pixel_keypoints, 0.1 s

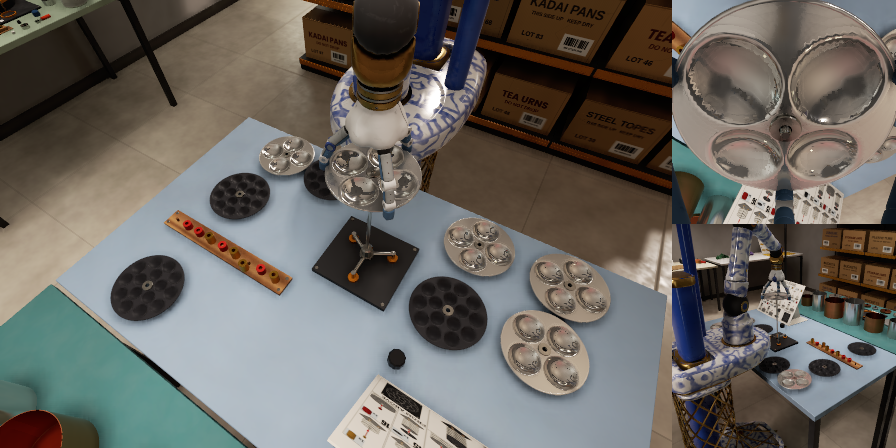R 62 -84 593, 3 57 82, 96 22 -19, 142, tips 0 -84 144, 75 44 143, -73 43 143. Base. Camera 1515, -3 -58 -82

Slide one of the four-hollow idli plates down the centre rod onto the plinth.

R539353531492423525580449527t500508503i492495503m509494504
